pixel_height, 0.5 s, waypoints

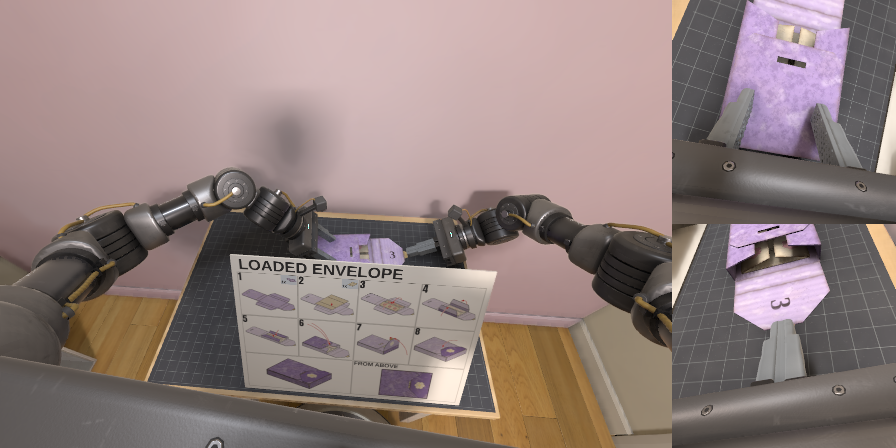R 197 658 411, -87 49 -3, -3 0 100, 0. L -15 634 404, 62 78 2, 3 0 -100, 56. Base. Camera 673, 0 80 61, 100 0 0

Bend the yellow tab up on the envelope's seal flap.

R409250015500500500501 L329249033500500501500 B500500500
